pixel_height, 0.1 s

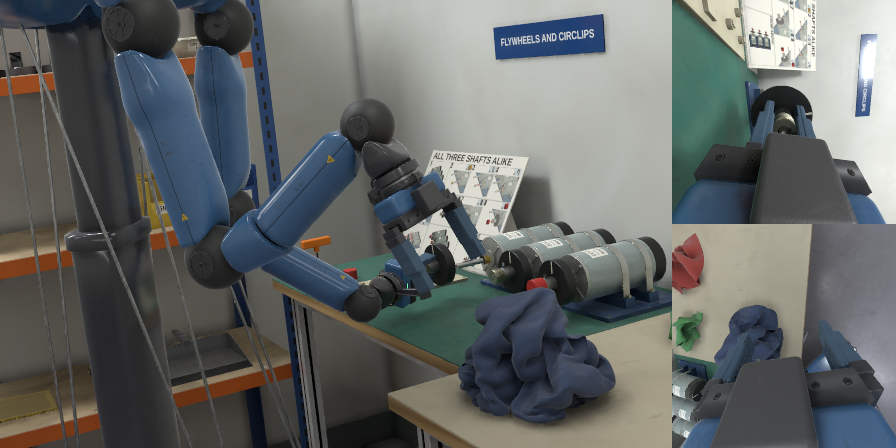R 123 302 1239, 41 90 -16, -76 24 -60, 94. L 147 473 1958, 67 -10 74, 8 -97 -21, 29. Camera 562, -2 18 98, 99 11 0

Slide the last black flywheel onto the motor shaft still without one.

R448265260500500500500 L432267083510505508471
